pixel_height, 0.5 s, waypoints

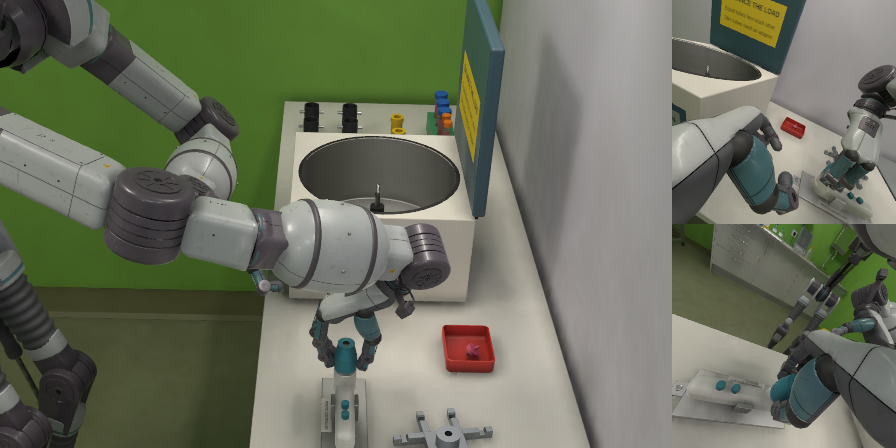R 44 1118 1364, 0 100 0, -96 0 28, 34, tips 21 26 153, 30 81 155, 5 80 155. L -47 1069 1499, 44 61 -66, -83 0 -56, 24, tips 24 -28 133, 25 -89 135, 9 -54 93. Base. Camera 1215, 1 53 85, 100 -3 0

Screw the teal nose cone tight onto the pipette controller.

R343356097500627500481t502519497i499485496m501496497 L294287146500500500500t500500500i500500500m500500499 B500500500
